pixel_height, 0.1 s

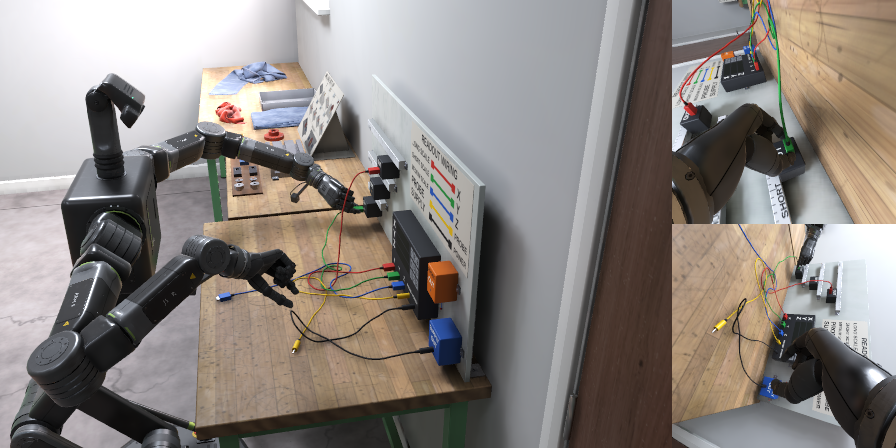R -117 716 1111, 70 71 -12, 17 0 98, 19, tips 15 23 124, 15 71 125, 7 43 74, -10 40 66, -22 39 59. L 39 845 1808, 86 51 10, -11 -2 99, 8, tips 15 -29 124, 16 -61 125, 7 -45 62, -10 -43 56, -22 -42 51. Base. Camera 908, -1 44 90, 100 3 0

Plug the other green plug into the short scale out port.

R289295193500500500501t500500500i500500500m500500500r500500500l500500499 L356207064501500495492t500484496i502515495m500500500r499500500l501500500 B500500500
